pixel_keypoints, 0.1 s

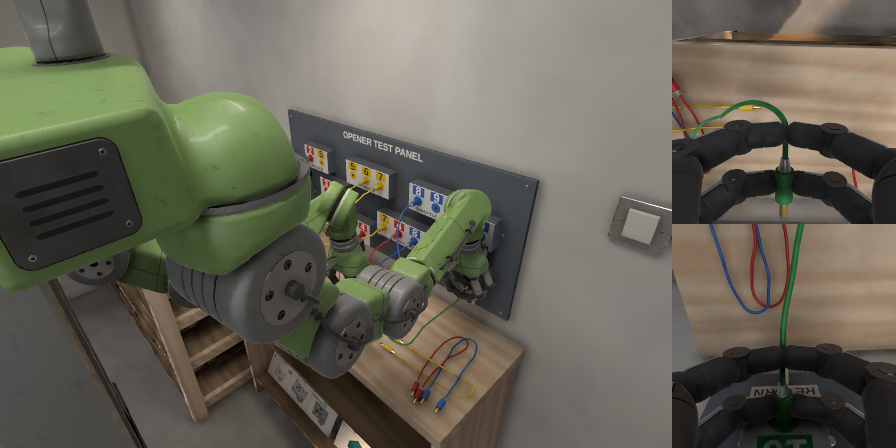R 314 167 986, 17 79 59, -65 -36 67, 0, tips 18 -6 132, 18 6 132, -18 10 130, -18 -11 130. L 43 163 949, 16 80 58, -66 -35 67, 0, tips 19 8 131, 18 -6 131, -18 -11 130, -18 12 129. Base. Camera 805, -6 -86 -51

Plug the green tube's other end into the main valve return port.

R628546500632604498623596503t500504492i500490488m500489491r500511491 L511545502515599502521605502t500489492i500517488m500514491r500486491 B500500500
